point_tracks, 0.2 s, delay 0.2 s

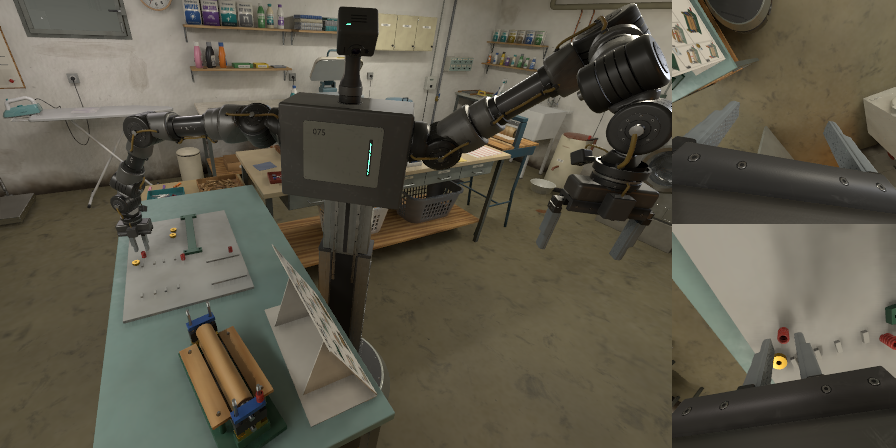R -769 94 1296, -4 85 52, 97 -10 23, 28. L 427 39 573, -5 85 52, 98 15 -16, 110. Base. Camera 1668, 5 -85 -52
0: (132.1, 220.9, 1.234)
1: (134.0, 247.6, 1.291)
2: (147.3, 246.2, 1.302)
10: (612.0, 182.1, 0.511)
11: (619.9, 251.0, 0.563)
12: (538.8, 239.2, 0.583)
base: (0.000, 0.000, 0.000)

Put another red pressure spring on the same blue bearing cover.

0: (134.4, 226.8, 1.248)
1: (136.0, 252.8, 1.305)
2: (149.2, 251.5, 1.316)
10: (611.9, 182.2, 0.510)
11: (619.8, 251.2, 0.563)
12: (538.6, 239.4, 0.583)
